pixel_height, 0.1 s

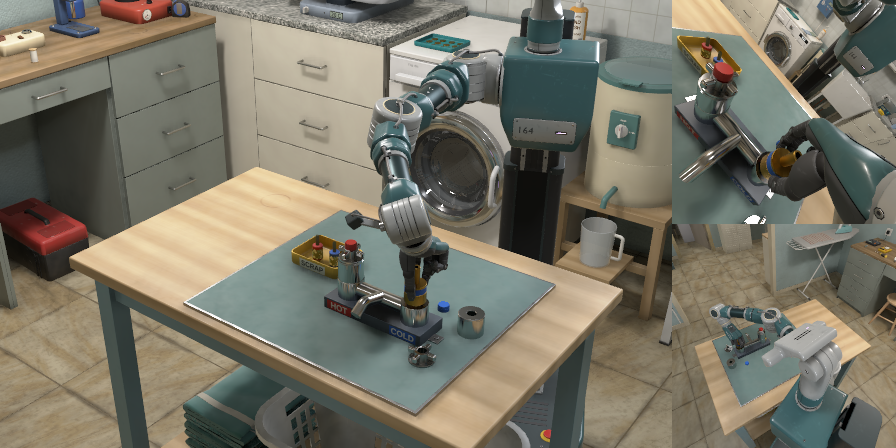R 137 891 1435, 3 100 1, 37 -1 93, 36, tips 15 19 125, 24 71 127, 6 70 126, -10 40 66, -22 39 59. Base. Camera 1001, -1 47 88, 100 1 0

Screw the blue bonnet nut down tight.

R415284111500512501485t500507499i499494499m500498499r500500500l501499500 B500500500
